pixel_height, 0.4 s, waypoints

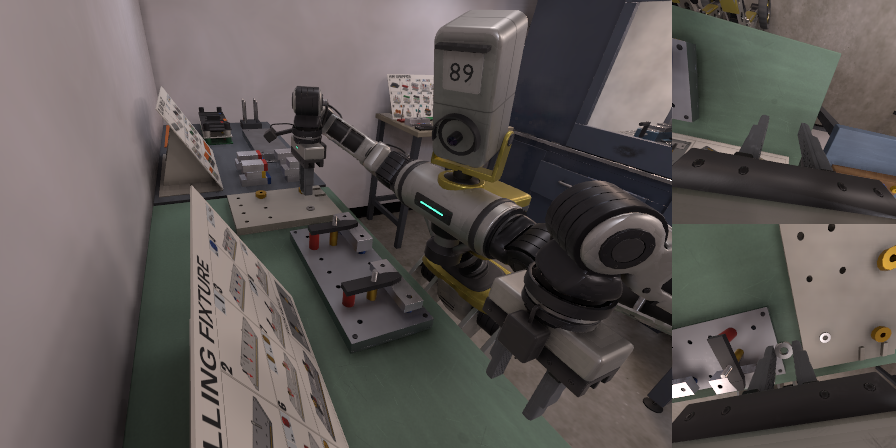R -56 340 765, 0 100 0, -38 0 92, 23. L 222 330 228, 0 100 0, 39 0 -92, 42. Base. Camera 449, 3 50 87, 100 -6 0

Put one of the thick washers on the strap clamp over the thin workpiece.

R337215111499500500486 L514385119500500500500 B500500500
